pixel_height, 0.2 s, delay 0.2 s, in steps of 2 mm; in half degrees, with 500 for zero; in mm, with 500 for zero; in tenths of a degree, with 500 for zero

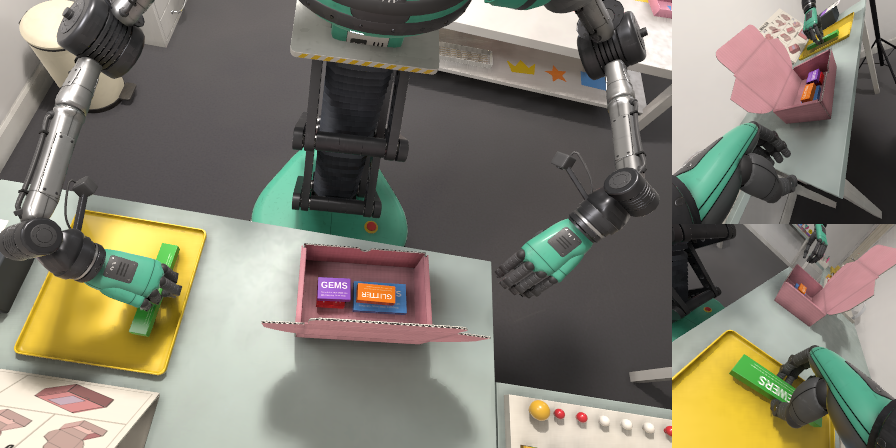R -244 731 208, -1 100 0, 99 1 -15, 25, tips 15 26 124, 23 66 125, 6 66 125, -10 40 61, -21 40 55. L 387 673 239, -11 99 -9, 80 14 59, 26, tips 15 -26 125, 21 -68 125, 4 -67 126, -12 -67 121, -27 -70 109. Base. Camera 1524, 9 90 42, 99 -10 0

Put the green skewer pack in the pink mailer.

R158274423500500500485t501515496i499491498m500493497r500500497l500500498 L510268425500500500501t500499500i500500500m500499500r500500500l500499500
